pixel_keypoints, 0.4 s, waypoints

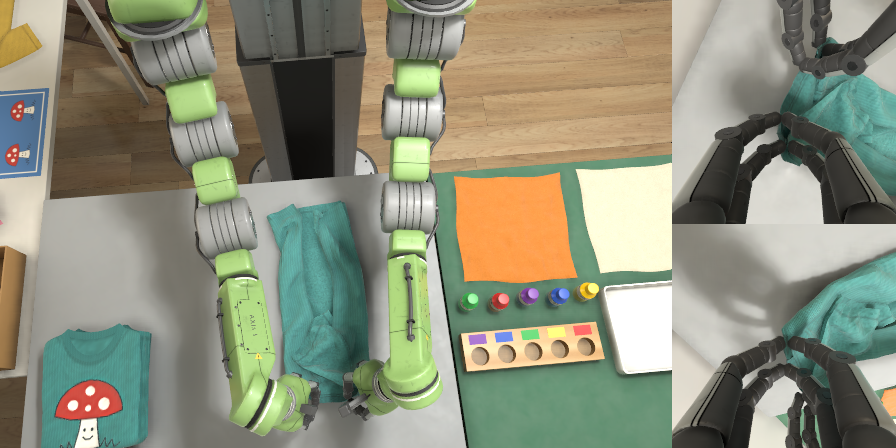R -60 347 1036, 23 31 92, 25 -94 25, 0, tips 18 -4 147, 18 12 147, -18 5 148, -18 -5 148. L 42 329 1043, -31 37 88, -48 -86 19, 0, tips 18 4 147, 18 -11 147, -18 -5 147, -18 12 147. Base. Camera 1179, 0 -32 -95

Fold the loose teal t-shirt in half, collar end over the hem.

R447748473466756477468744475t500516491i500475488m500476486r500524486 L543725473517728476522742476t500482490i500526487m500521488r500477489 B500500500
